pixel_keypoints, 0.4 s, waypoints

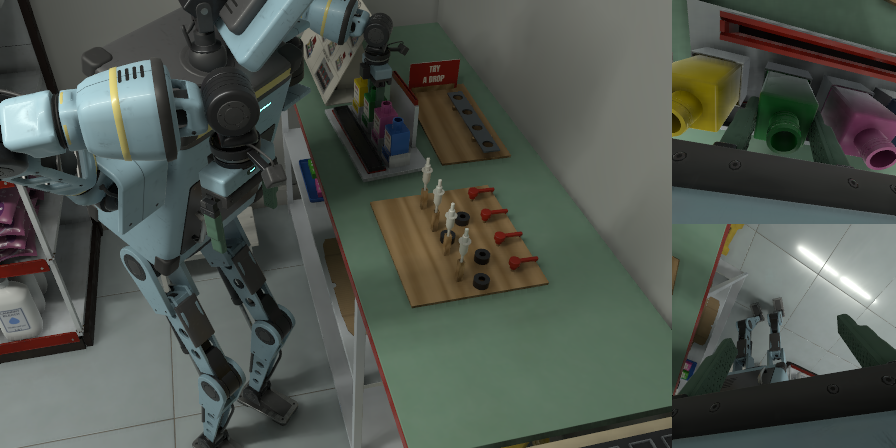R -137 -4 999, 1 75 67, -56 56 -62, 110. L 111 -352 1864, 0 75 67, 30 64 -71, 51. Base. Camera 1091, 0 -75 -67

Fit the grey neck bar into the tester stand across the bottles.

R401398500 L540255500543324497533302502
